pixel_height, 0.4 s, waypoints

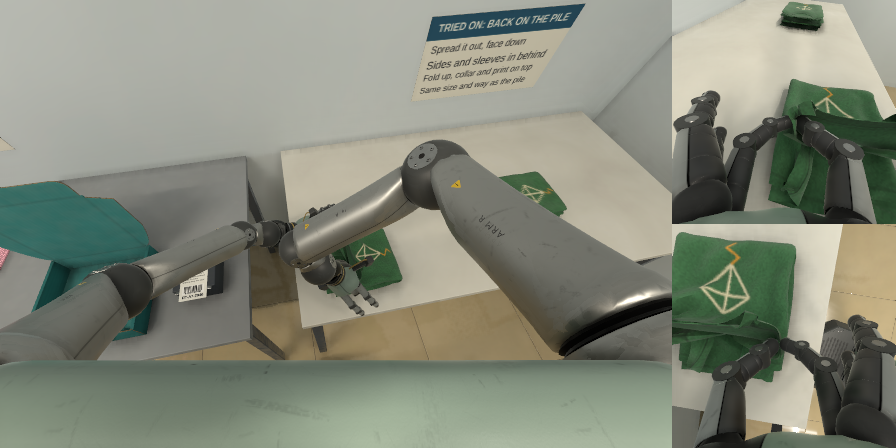R 56 753 278, 40 90 17, 41 -1 -91, 0, tips 0 -15 145, 23 78 145, 0 2 147, -23 78 145. L 5 752 459, 85 42 32, 35 1 -94, 0, tips 0 21 144, 23 -78 145, 0 3 144, -23 -78 145. Base. Head 0 57. Camera 845, 0 84 54, 100 0 0

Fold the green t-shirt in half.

R347286068505496489500t500530484i500500501m500461469r500500500 L331233069505498489500t500474488i500500500m500532474r500500500 B500500500
